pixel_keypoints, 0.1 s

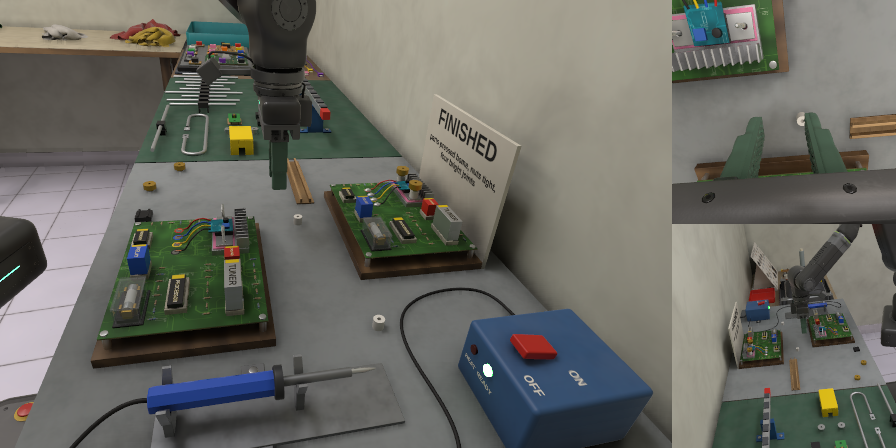R -86 -73 631, -7 86 50, -21 -51 84, 34. Base. Camera 361, 7 -86 -51

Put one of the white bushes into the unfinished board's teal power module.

R456325555458451553453429549 B500500500
